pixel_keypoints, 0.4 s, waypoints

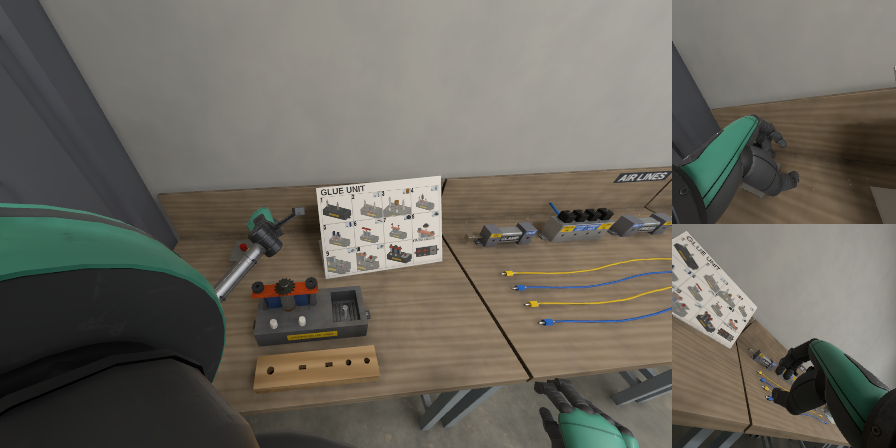R 345 294 400, 31 13 94, 11 -99 10, 19, tips 15 30 124, 24 64 125, 6 64 125, -10 40 66, -22 39 59. L -192 5 782, 11 28 95, 61 74 -29, 25, tips 15 -19 125, 15 -75 125, 6 -43 74, -10 -40 66, -21 -39 60. Base. Head 34 40. Camera 668, 0 -77 -64

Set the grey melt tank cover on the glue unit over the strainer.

R759849500708788499709745501r500500500l500500500 L376513582406524571399517568t500500500i500501500m500500499l500500500 B500500500 E500500
